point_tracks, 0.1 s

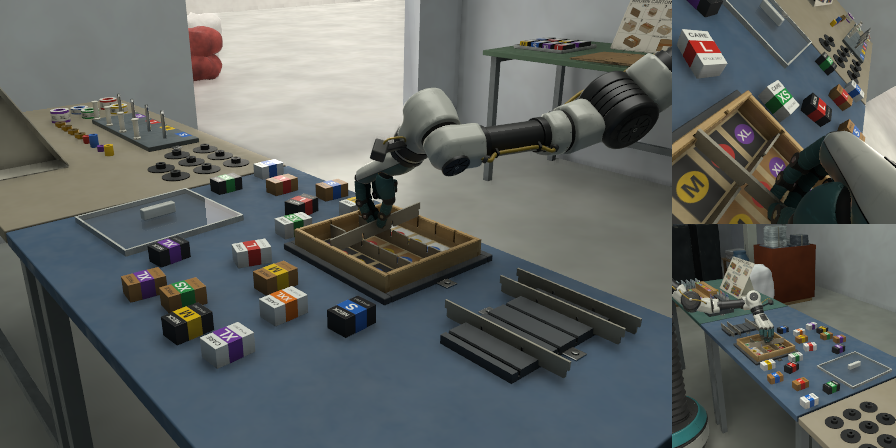R 74 -7 1182, 7 90 42, -72 -24 65, 0, tips 16 41 124, 22 56 124, 4 53 122, -10 40 66, -22 39 60. Base. Camera 499, -2 -93 -38
0: (373.9, 153.5, 1.131)
1: (381.9, 220.4, 1.175)
2: (373.1, 217.6, 1.188)
3: (0.016, 0.041, 0.124)
4: (0.022, 0.056, 0.124)
5: (0.004, 0.053, 0.122)
6: (-0.010, 0.040, 0.066)
7: (-0.022, 0.039, 0.060)
base: (0.000, 0.000, 0.000)

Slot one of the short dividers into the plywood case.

0: (373.7, 159.3, 1.135)
1: (381.4, 225.8, 1.179)
2: (372.6, 223.0, 1.192)
3: (0.016, 0.053, 0.119)
4: (0.021, 0.051, 0.122)
5: (0.004, 0.049, 0.120)
7: (-0.021, 0.039, 0.060)
